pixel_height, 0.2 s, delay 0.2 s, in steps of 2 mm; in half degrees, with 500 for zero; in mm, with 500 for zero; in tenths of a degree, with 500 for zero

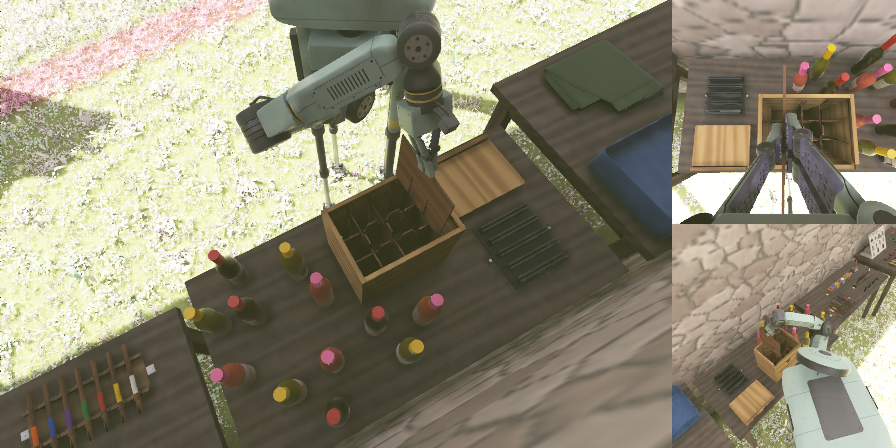R 149 650 401, 19 91 -36, -89 0 -46, 3. Base. Camera 1860, -6 92 39, 100 6 0

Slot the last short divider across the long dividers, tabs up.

R428164602501499500497 B500500500
